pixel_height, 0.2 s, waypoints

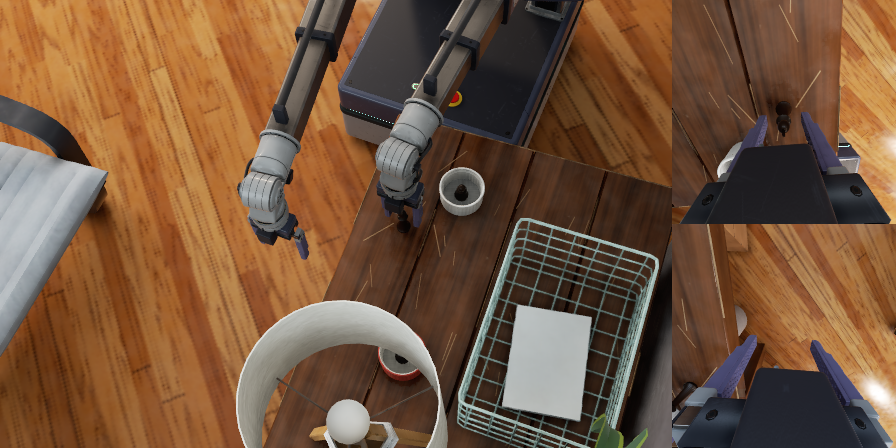R -277 1588 690, 0 100 0, -91 0 42, 80. L -40 1588 742, 0 100 1, -91 0 42, 50. Camera 1636, -10 90 42, 99 11 0

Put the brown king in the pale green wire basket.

R283245048 L402215048500500500466
